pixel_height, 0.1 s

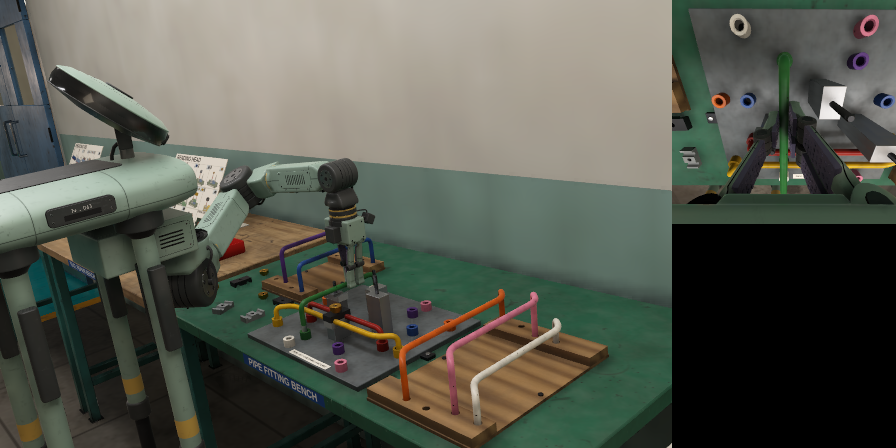R -37 552 1504, 0 100 0, 63 0 -78, 11. Base. Camera 652, -4 27 96, 99 13 0

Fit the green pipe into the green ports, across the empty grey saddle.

R351279095500500500489 B500500500
